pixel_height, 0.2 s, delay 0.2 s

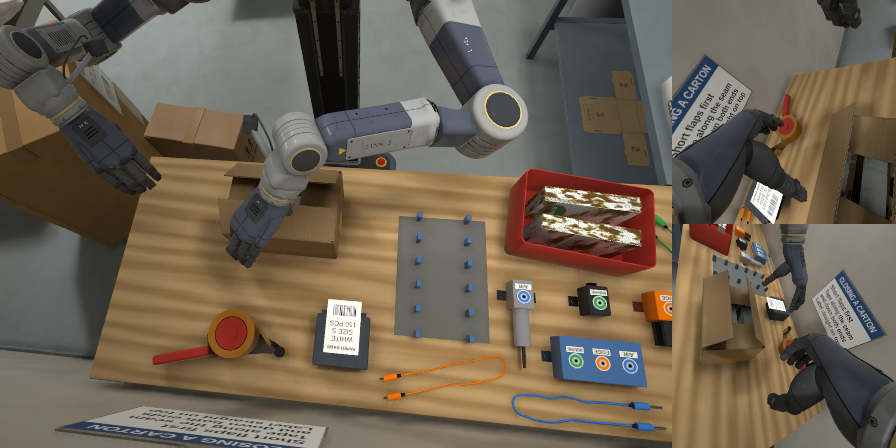R -403 613 333, 0 100 0, 71 0 -70, 56, tips 15 12 124, 21 82 125, 4 82 125, -12 83 122, -27 85 109. L -175 660 216, 0 100 1, 78 0 63, 96, tips 15 12 123, 21 -105 124, 4 -107 125, -13 -107 122, -28 -104 102. Base. Camera 926, -5 94 32, 100 5 0

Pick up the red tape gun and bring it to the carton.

R141164314500500500501t500500500i500501500m500500500r500500500l500500500 L262228267t500500500i500500500m500500500r500501500l500500500 B572462489
